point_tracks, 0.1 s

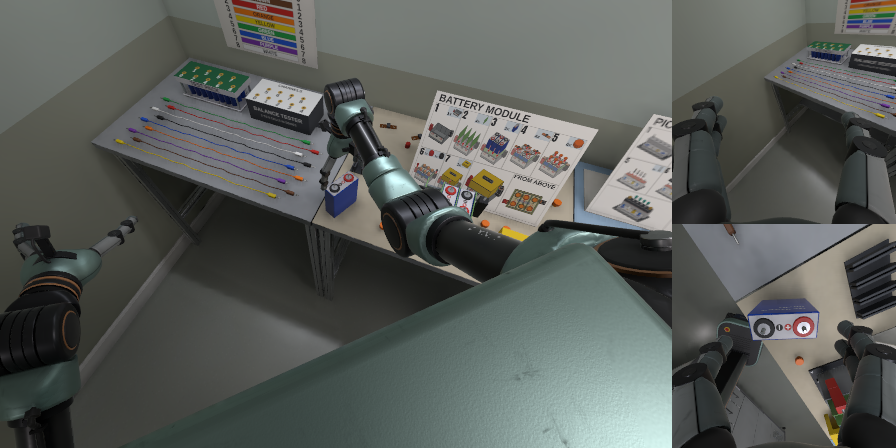R 16 -144 831, 0 52 86, 73 -59 36, 117, tips 0 -68 145, 12 66 147, -12 66 147. L -445 8 522, -40 -53 75, 91 -15 38, 126, tips 0 75 145, 12 -74 147, -12 -74 147. Base. Camera 801, 0 -51 -86
0: (341.9, 138.5, 0.728)
1: (322.7, 184.7, 0.806)
2: (358.1, 158.8, 0.855)
3: (0.000, -0.068, 0.145)
4: (0.012, 0.066, 0.147)
5: (-0.012, 0.066, 0.147)
10: (60.2, 272.5, 0.432)
11: (129.0, 221.5, 0.550)
12: (25.0, 234.4, 0.494)
13: (0.000, 0.075, 0.145)
14: (0.012, -0.074, 0.147)
15: (-0.012, -0.074, 0.147)
base: (0.000, 0.000, 0.000)

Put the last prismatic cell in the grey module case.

0: (342.2, 141.3, 0.736)
1: (323.1, 186.7, 0.814)
2: (358.2, 160.9, 0.863)
3: (0.000, -0.067, 0.145)
10: (60.2, 272.6, 0.432)
11: (129.0, 221.5, 0.550)
12: (24.9, 234.4, 0.494)
